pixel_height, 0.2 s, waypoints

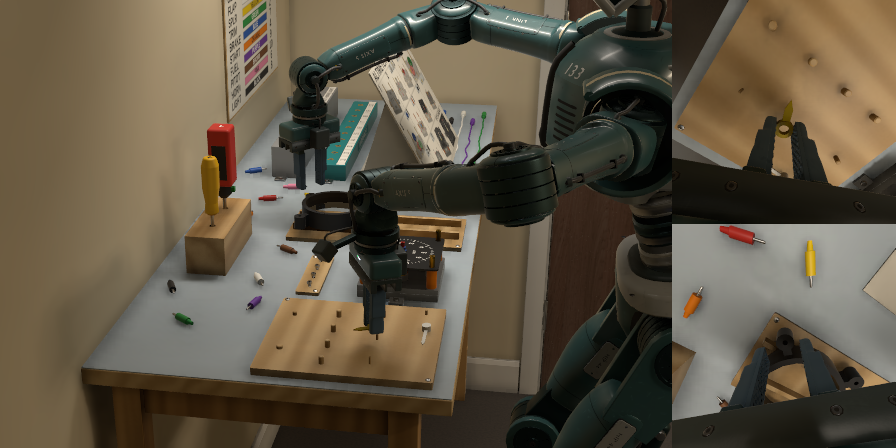R -53 745 2026, 0 100 1, 81 -1 58, 34. L 52 769 1483, -1 100 0, -27 0 96, 18. Base. Camera 809, 0 38 92, 100 1 0

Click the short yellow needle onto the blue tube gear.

R309180063 L379296060500508502491 B500500500
